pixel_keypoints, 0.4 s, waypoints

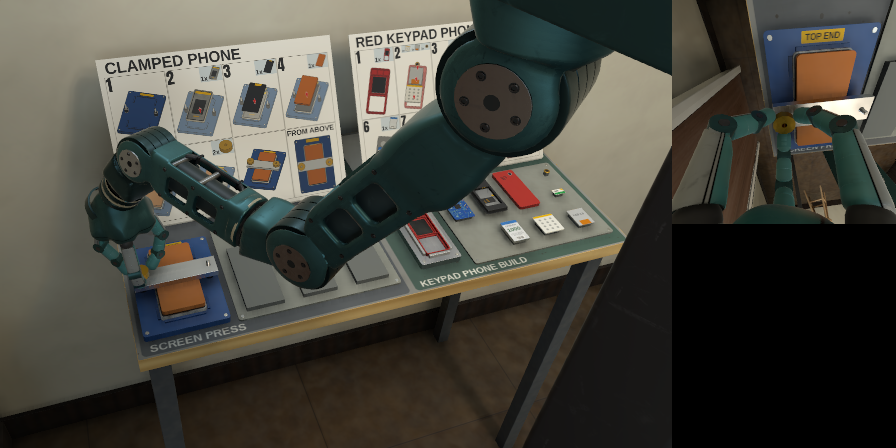R -312 71 1042, 2 75 66, 97 14 -19, 26, tips 0 -21 152, 19 11 152, -19 11 153. Base. Camera 818, 7 -74 -67

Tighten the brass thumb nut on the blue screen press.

R282485490285576482317556509t500497500i503502500m498501500 B500500500
